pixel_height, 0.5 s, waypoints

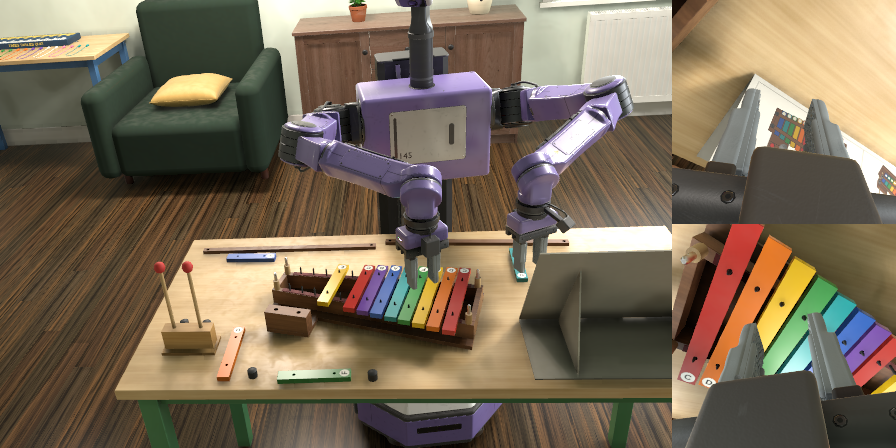R 119 762 1140, 0 100 1, -93 0 -37, 38. L 356 787 1210, 0 100 0, 93 0 37, 38. Base. Camera 913, -4 48 88, 100 8 0

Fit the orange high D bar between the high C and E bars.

R420278150500500500500 L527262127500500500500 B505500548
